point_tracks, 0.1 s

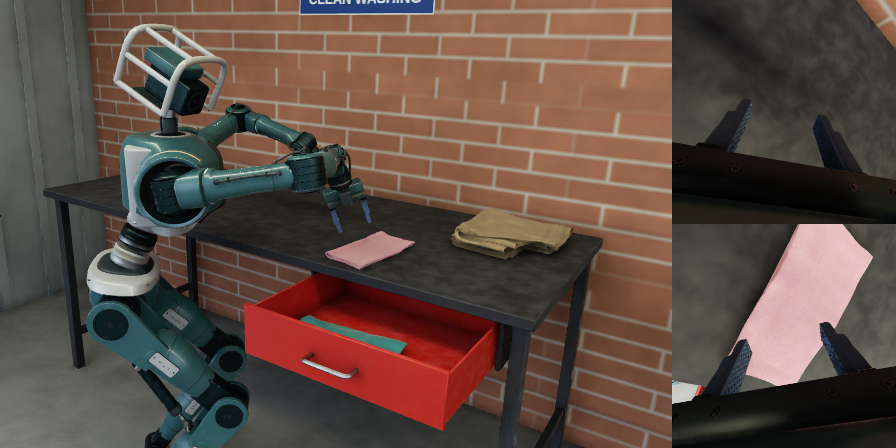R 51 -3 1702, 30 87 40, 95 -33 1, 76. L -22 -123 2023, 37 63 69, 93 -18 -33, 70. Base. Camera 1377, 3 -96 -29
0: (340.6, 184.7, 1.654)
1: (336.9, 227.6, 1.702)
2: (368.7, 216.6, 1.702)
10: (314.7, 162.4, 1.941)
11: (340.7, 184.2, 2.008)
12: (316.5, 189.5, 2.038)
base: (0.000, 0.000, 0.000)

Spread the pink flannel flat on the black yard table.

0: (345.0, 184.6, 1.663)
1: (340.7, 228.7, 1.698)
2: (371.7, 217.3, 1.712)
10: (314.7, 162.4, 1.941)
11: (340.8, 184.3, 2.008)
12: (316.5, 189.6, 2.038)
